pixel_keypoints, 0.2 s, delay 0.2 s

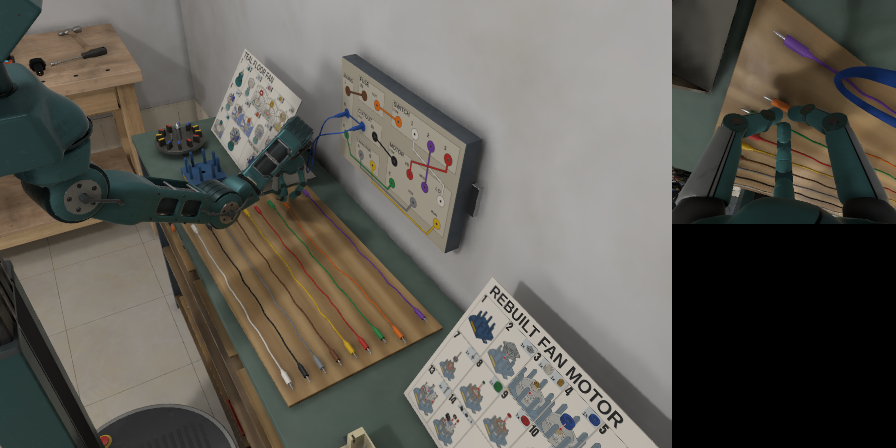R -136 -82 1457, -3 76 65, 51 57 -64, 9, tips 0 -10 152, 12 7 152, -12 7 152. Base. Camera 1766, 2 -77 -63

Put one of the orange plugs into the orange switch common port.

R449400500447448504453460496t500475500i501501500m499501500 B500500500
